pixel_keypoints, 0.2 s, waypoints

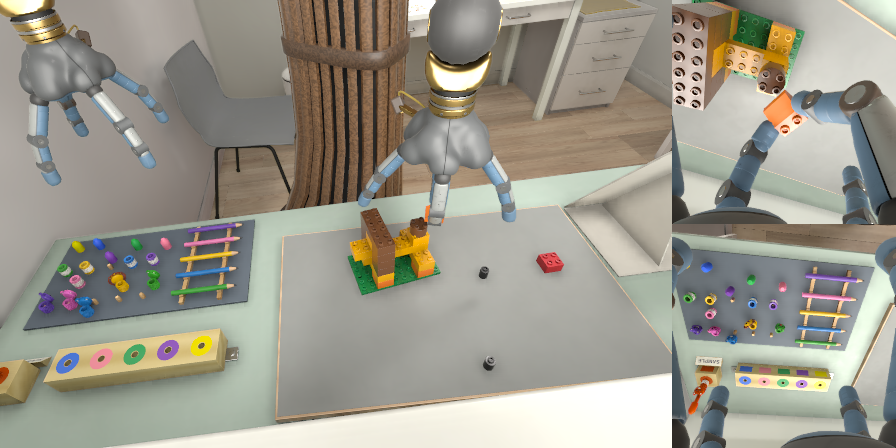R -408 -147 656, 9 70 71, 82 35 -45, 195, tips 0 -110 179, 109 0 179, 0 109 179, -109 0 179. L 169 -29 612, 8 70 71, 23 -70 67, 25, tips 0 23 178, 122 0 174, 0 -21 178, -116 0 177. Base. Camera 595, -9 -70 -71

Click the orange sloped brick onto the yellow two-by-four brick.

R236281500246357500311402500 L582377477576460474577479488t500476485i496500502m500535476r500500500 B500500500
